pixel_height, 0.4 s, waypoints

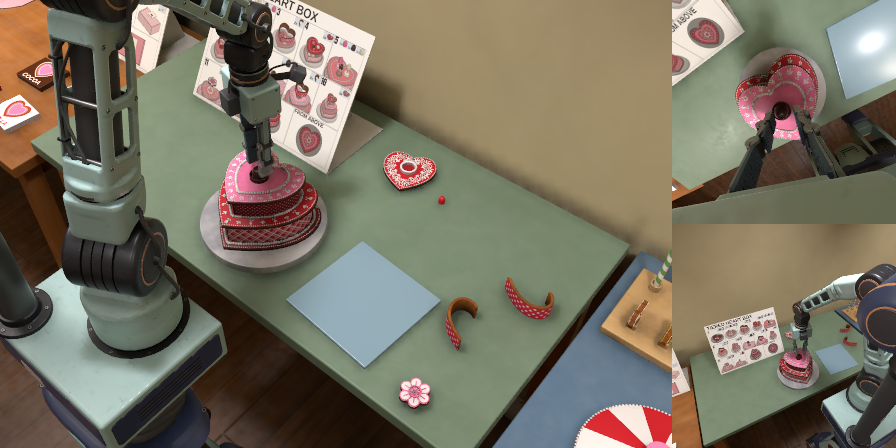R -143 892 964, 0 100 0, 56 0 -83, 33. Base. Camera 1074, 0 74 67, 100 1 0

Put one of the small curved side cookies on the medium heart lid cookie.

R294168192500481500485 B500500500
